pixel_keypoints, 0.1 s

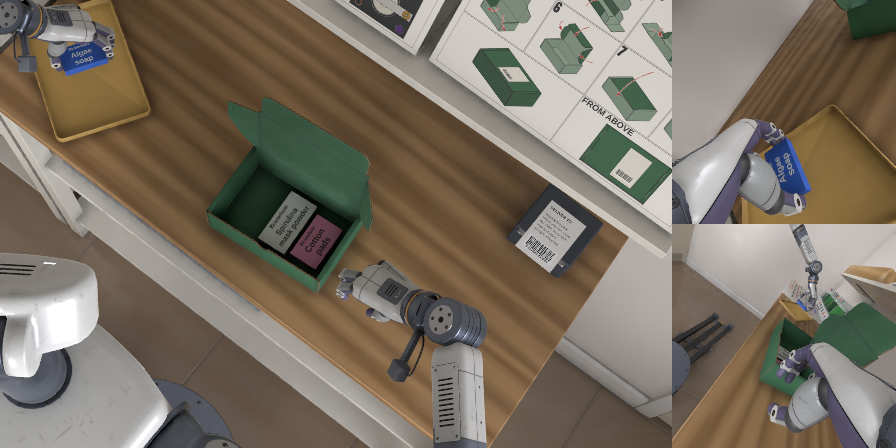R 40 128 1460, -24 20 95, -75 -66 -4, 36, tips 15 21 124, 24 72 125, 6 72 125, -10 41 66, -21 39 60. L -464 -304 1625, -8 34 94, -92 34 -20, 76, tips 15 -3 124, 24 -93 126, 7 -93 125, -10 -41 57, -21 -40 52. Base. Camera 2385, 7 -34 -94

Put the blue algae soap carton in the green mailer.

R543600500536633500509596500t500499500i500500500m500501500r500500500l500500500 L248216481239282482282258482t500487501i500506501m500506500r500499499l500500500 B500500500
